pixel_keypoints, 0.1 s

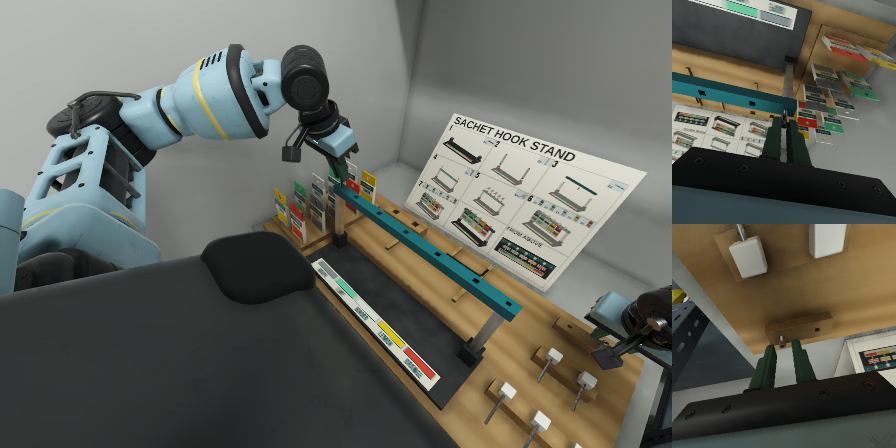R 495 210 481, 33 50 80, -62 -52 59, 22. L 11 -107 564, 28 53 80, -63 -53 57, 9. Base. Head 51 41. Camera 1390, 0 -75 -66

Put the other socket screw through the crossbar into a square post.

R809653507 L486358507501423502508430510 B500500500 E500500
